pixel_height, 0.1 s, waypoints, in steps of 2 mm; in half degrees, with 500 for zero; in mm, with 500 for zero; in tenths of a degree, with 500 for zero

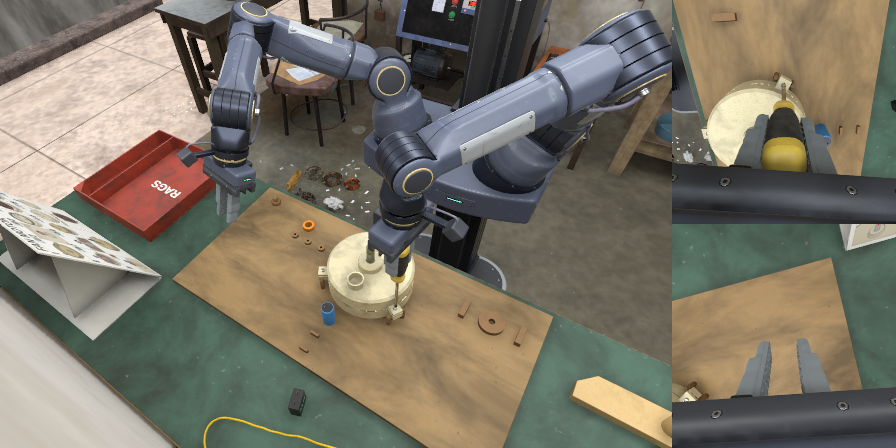R -268 627 601, -24 94 -25, -72 0 69, 24. L 69 601 438, 0 100 0, -67 0 -74, 29. Base. Camera 1673, -5 75 66, 100 7 0

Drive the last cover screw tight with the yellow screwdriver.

R226212523500500499501 L398263532500536500471 B500500500
